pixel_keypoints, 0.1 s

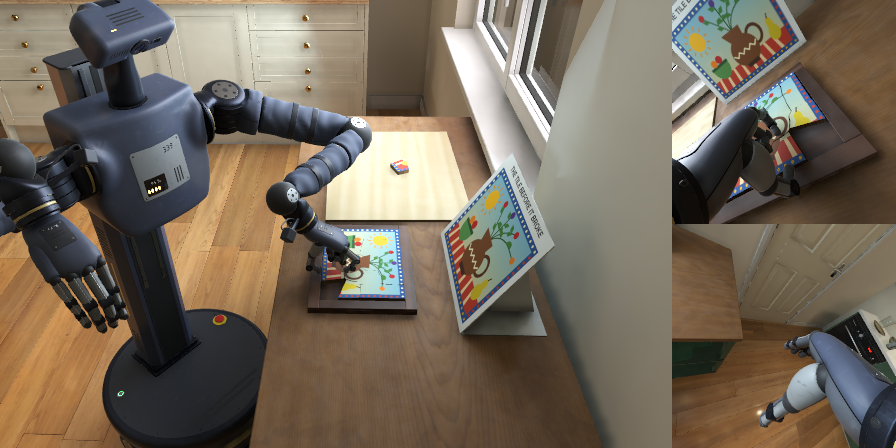R -358 108 814, 1 79 61, 77 39 -51, 96, tips 15 -12 123, 21 106 124, 4 106 125, -13 107 122, -28 104 102. L -8 114 1272, 1 83 56, -100 0 2, 32, tips 16 -15 107, 15 -80 109, 6 -45 63, -10 -42 56, -22 -42 51. Base. Camera 891, -1 -79 -61

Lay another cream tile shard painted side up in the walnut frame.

R237513500 L496496493484559494509560494t500500501i500500499m500501504r500501502l501500500 B500500500
